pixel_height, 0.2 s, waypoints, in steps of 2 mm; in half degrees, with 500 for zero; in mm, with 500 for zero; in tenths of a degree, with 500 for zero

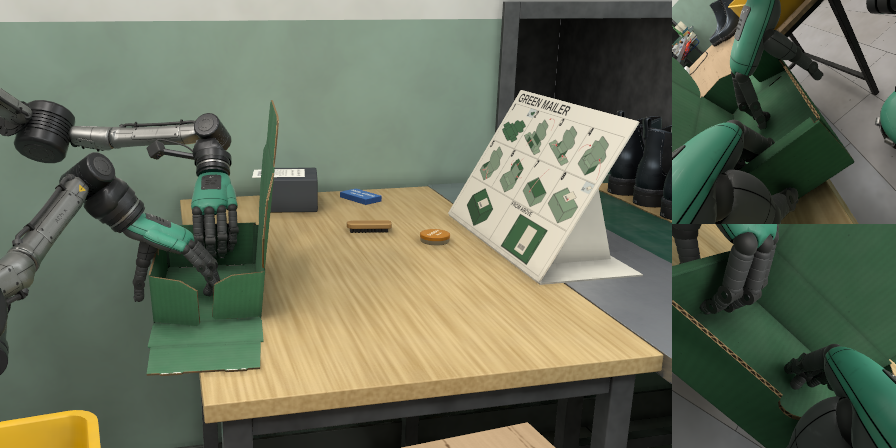R -249 444 1120, 5 100 2, 97 -6 25, 95, tips 15 -10 123, 21 106 124, 5 94 127, -12 107 122, -28 104 102. L -225 432 1266, 1 100 -8, -11 8 99, 3, tips 16 -43 122, 21 -61 124, 4 -61 124, -12 -62 121, -28 -63 109. Base. Camera 1211, 0 29 96, 100 0 0

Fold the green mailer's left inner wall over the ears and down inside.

R182288384500500500501t500497500i500500500m500504500r500501499l500500501 L211250390499500499497t505468481i499519493m500508497r500505499l500502500 B500500500
